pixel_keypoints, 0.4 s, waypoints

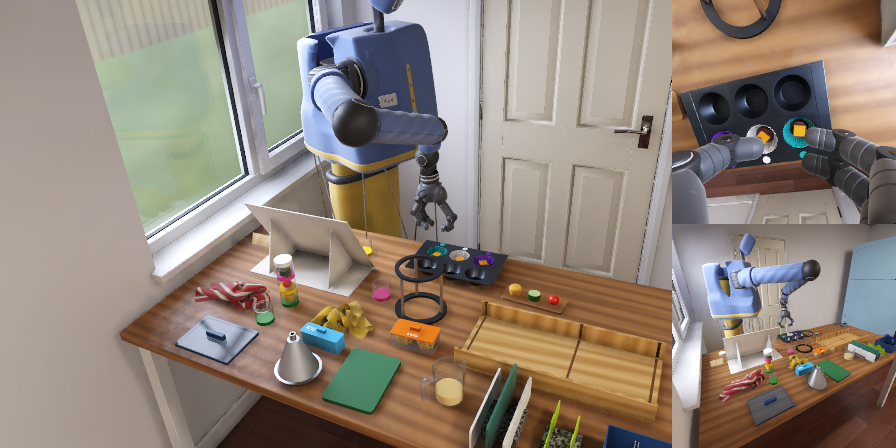R 342 15 1969, 18 89 42, -68 -20 71, 41, tips 0 -33 159, 15 31 160, -15 30 160. Base. Camera 1132, -10 -87 -47

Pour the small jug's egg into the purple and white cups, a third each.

R594458500620513480579497520t500444518i500559518m500559518 B500500500
